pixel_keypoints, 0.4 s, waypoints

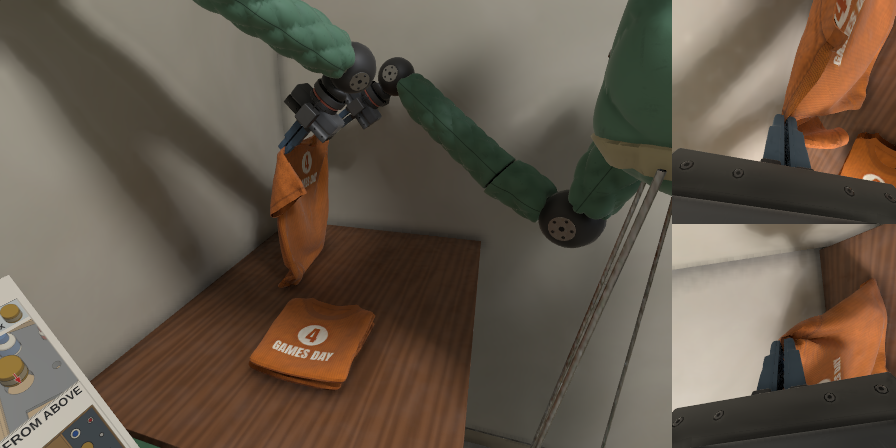R -8 -259 1067, -74 46 49, 58 81 10, 3. L -103 -163 836, -64 58 51, 69 73 2, 2. Base. Camera 501, -4 -93 -38

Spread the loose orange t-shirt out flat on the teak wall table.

R544339505508378506512385504 L505359507471421506466413506 B500500500
